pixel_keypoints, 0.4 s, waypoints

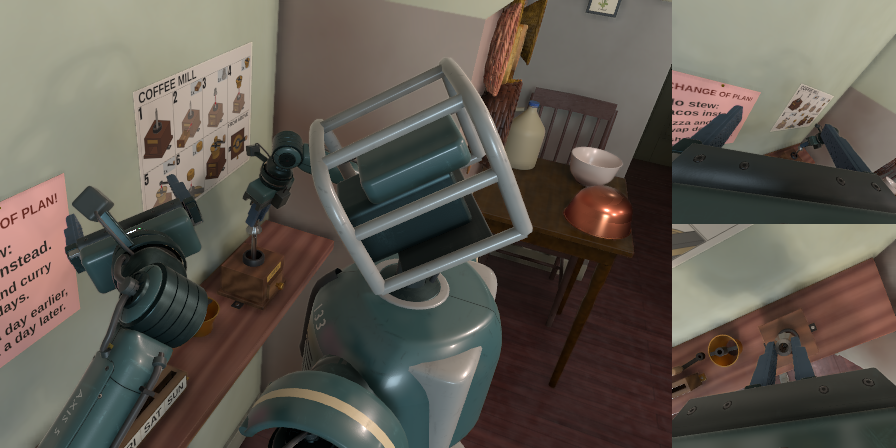R -183 -14 1299, -40 66 63, 52 -40 75, 21. L -247 -22 672, -45 -46 77, 87 -40 27, 110. Base. Camera 901, 10 -84 -53

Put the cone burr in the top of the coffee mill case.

R437440504414499508423491501 L310547500 B500500500
